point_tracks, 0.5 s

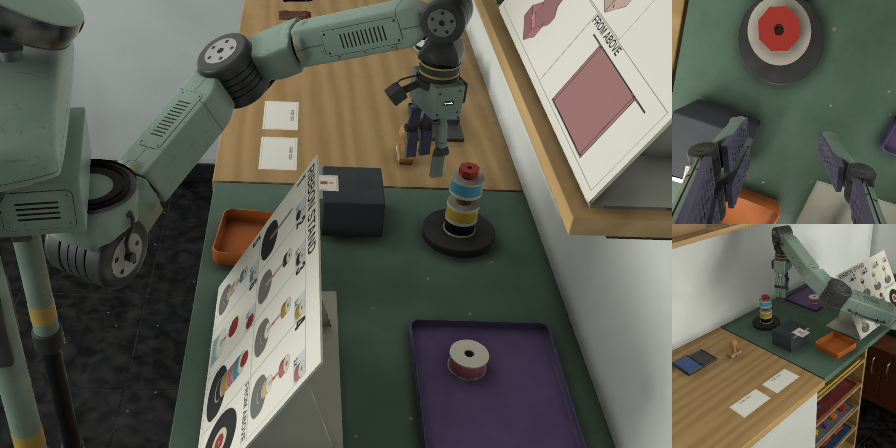R 150 -111 1390, -6 81 59, 36 56 -74, 58. Base. Camera 910, 5 -81 -59
0: (435.3, 90.2, 1.320)
1: (415.8, 144.1, 1.419)
2: (436.8, 167.9, 1.361)
base: (0.000, 0.000, 0.000)

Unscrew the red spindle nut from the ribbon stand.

0: (479.2, 80.7, 1.352)
1: (450.9, 135.7, 1.446)
2: (485.9, 154.8, 1.400)
